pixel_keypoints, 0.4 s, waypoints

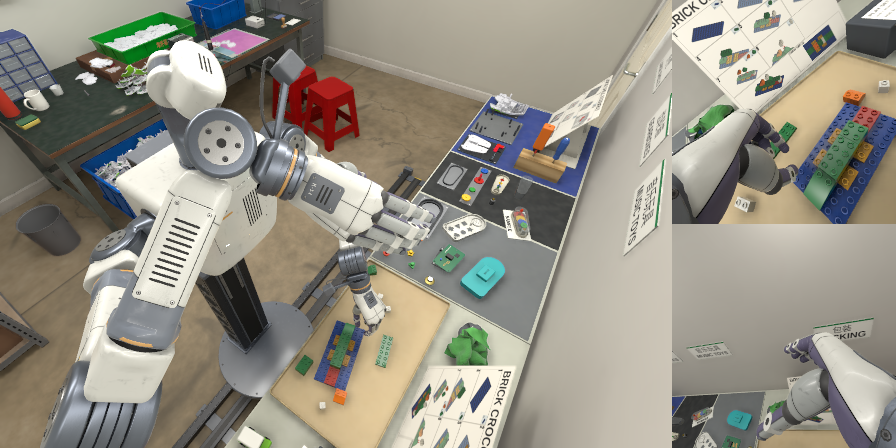R 73 -35 457, 61 2 79, 66 55 -52, 96, tips 15 -12 123, 21 106 124, 4 106 125, -13 107 122, -28 104 102. L 78 308 1004, -13 72 68, -67 -58 48, 9, tips 15 -29 124, 15 -64 125, 6 -43 73, -10 -40 66, -22 -39 59. Base. Camera 1052, 0 -64 -77

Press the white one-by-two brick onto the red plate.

R499447500 L550590542544611552548628544t500503501i499496501m500500501r500500501l500500500 B500500500
